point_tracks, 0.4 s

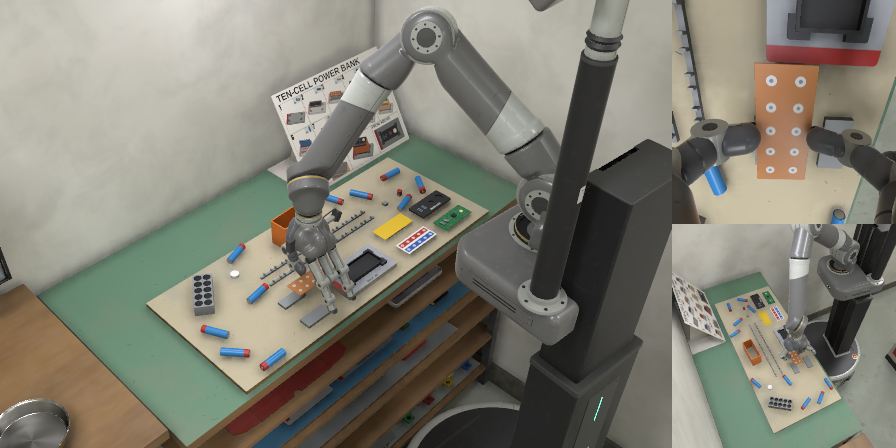R -60 129 1762, 0 78 62, 71 44 -55, 36, tips 0 -31 158, 30 103 172, 0 28 160, -30 103 172. Base. Camera 1278, 0 -77 -63
0: (308.4, 238.5, 1.688)
1: (301.3, 272.2, 1.778)
2: (317.7, 283.6, 1.747)
3: (0.000, -0.031, 0.158)
4: (0.030, 0.103, 0.172)
5: (0.000, 0.028, 0.160)
6: (-0.030, 0.103, 0.172)
base: (0.000, 0.000, 0.000)

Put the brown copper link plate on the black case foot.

0: (343.4, 220.9, 1.723)
1: (337.4, 257.5, 1.806)
2: (349.6, 265.2, 1.782)
3: (0.000, -0.027, 0.157)
4: (0.030, 0.102, 0.173)
5: (0.000, 0.023, 0.158)
6: (-0.030, 0.104, 0.172)
